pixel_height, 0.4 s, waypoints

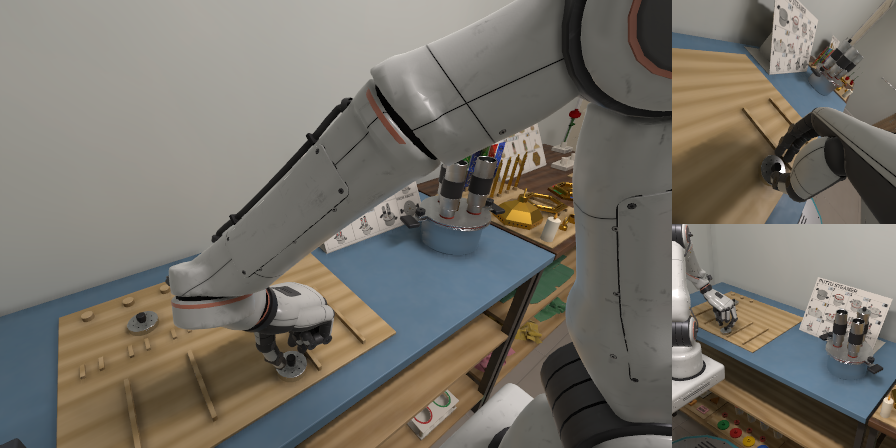R -77 510 405, 0 100 0, 56 0 83, 27, tips 21 42 177, 34 91 178, 9 91 178, -14 57 94, -30 56 84. Base. Camera 571, 1 50 86, 100 -2 0

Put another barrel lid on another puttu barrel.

R289355044501501499500t500501500i500499500m500499500r500500500l500500499 B500500500
